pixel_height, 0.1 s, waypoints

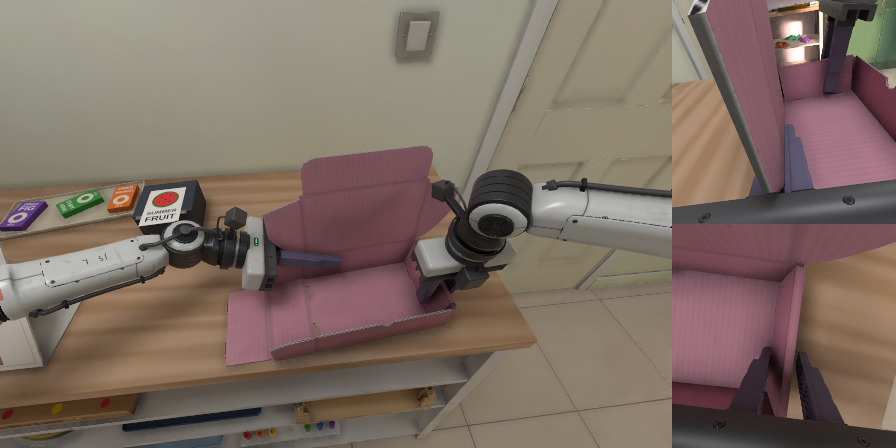R 178 476 299, -2 99 17, 98 -1 19, 32. L -5 453 361, 91 38 19, 20 1 -98, 3. Base. Head 6 45. Camera 503, 0 70 71, 100 0 0

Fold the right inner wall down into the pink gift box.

R430294022500500499468 L330258050501502501497 B500500500 E499500
